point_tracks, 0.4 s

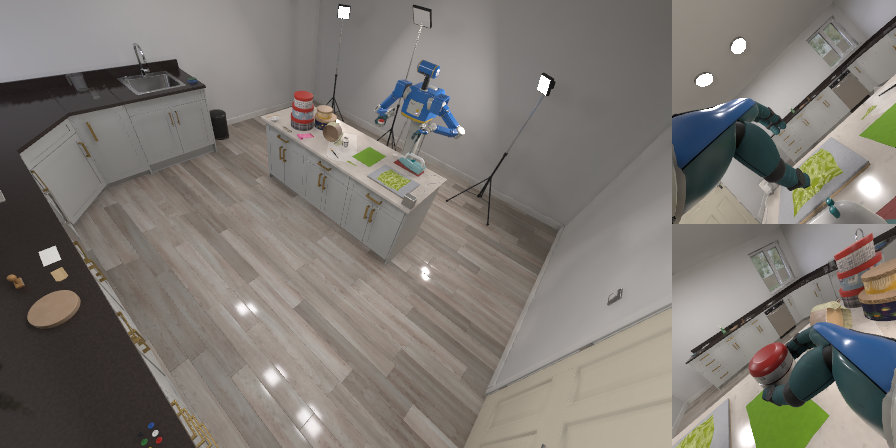R 450 -1009 2805, -13 89 -44, -99 -16 -2, 55, tips 15 13 124, 21 82 125, 4 82 125. L 736 -794 2642, -59 77 23, 52 15 84, 79, tips 15 0 125, 21 -94 125, 4 -94 125. Base. Camera 1527, 12 -69 -72
0: (380.6, 113.8, 2.858)
1: (383.6, 122.9, 2.806)
2: (376.2, 121.7, 2.804)
3: (0.015, 0.013, 0.124)
4: (0.021, 0.082, 0.125)
5: (0.004, 0.082, 0.125)
10: (421.4, 128.0, 2.615)
11: (414.4, 140.9, 2.684)
12: (411.4, 136.7, 2.601)
13: (0.015, 0.000, 0.125)
14: (0.021, -0.094, 0.125)
15: (0.004, -0.094, 0.125)
base: (0.000, 0.000, 0.000)

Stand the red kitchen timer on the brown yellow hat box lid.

0: (380.6, 113.7, 2.858)
1: (382.8, 122.7, 2.805)
2: (376.9, 121.7, 2.804)
3: (0.019, 0.057, 0.110)
4: (0.020, 0.052, 0.119)
5: (0.004, 0.065, 0.121)
10: (421.4, 128.0, 2.615)
11: (414.4, 140.8, 2.684)
12: (411.4, 136.6, 2.601)
15: (0.005, -0.094, 0.125)
base: (0.000, -0.037, 0.000)
